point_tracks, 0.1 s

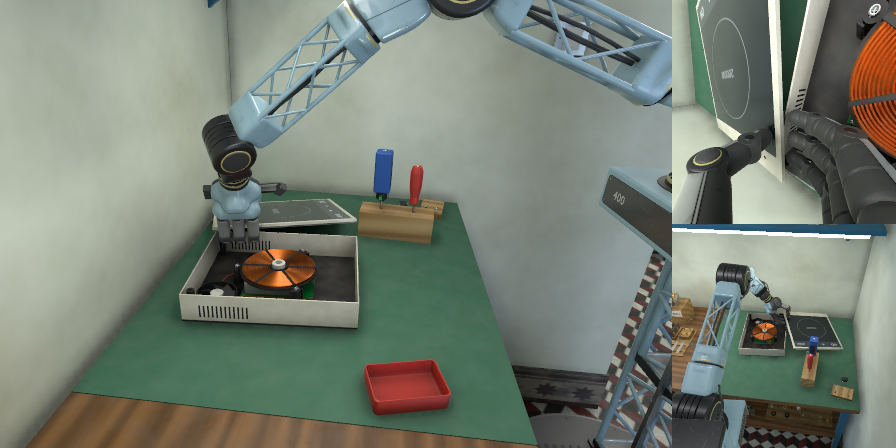R -216 6 1071, -9 53 84, 8 85 -53, 20, tips 0 -28 174, 30 14 177, 0 15 177, -30 15 177. Base. Camera 557, 4 -90 -43
0: (236.1, 195.3, 0.970)
1: (241.0, 218.5, 1.081)
2: (240.6, 233.1, 1.061)
3: (0.000, -0.028, 0.174)
4: (0.030, 0.014, 0.177)
5: (0.000, 0.015, 0.177)
6: (-0.030, 0.015, 0.177)
base: (0.000, 0.000, 0.000)

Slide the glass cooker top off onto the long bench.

0: (236.0, 195.2, 0.969)
1: (241.0, 214.7, 1.086)
2: (240.4, 237.2, 1.054)
3: (0.000, -0.038, 0.176)
4: (0.030, 0.027, 0.178)
5: (0.000, 0.025, 0.178)
6: (-0.030, 0.027, 0.178)
